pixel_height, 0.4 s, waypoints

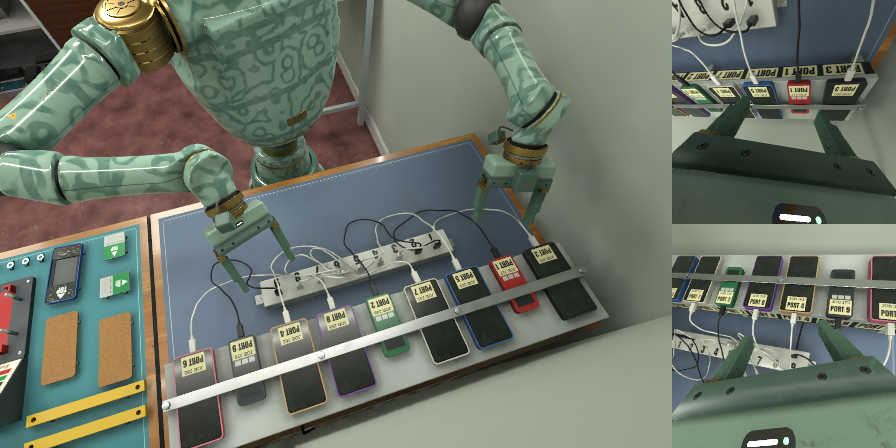R -136 614 233, 43 70 -57, -80 0 -60, 90. L 324 605 338, -2 87 -49, 100 0 -5, 90. Base. Camera 832, -1 88 47, 100 1 0

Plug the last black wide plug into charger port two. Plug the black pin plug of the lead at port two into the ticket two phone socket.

done
